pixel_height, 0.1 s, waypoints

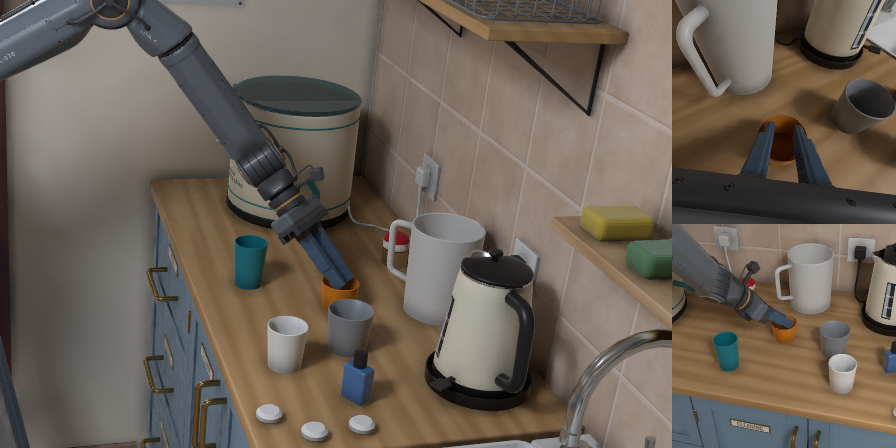R 102 885 1819, 64 70 -30, -42 0 -91, 28. Camera 948, 4 39 92, 99 -10 0

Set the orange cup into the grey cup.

R341278063500500500516
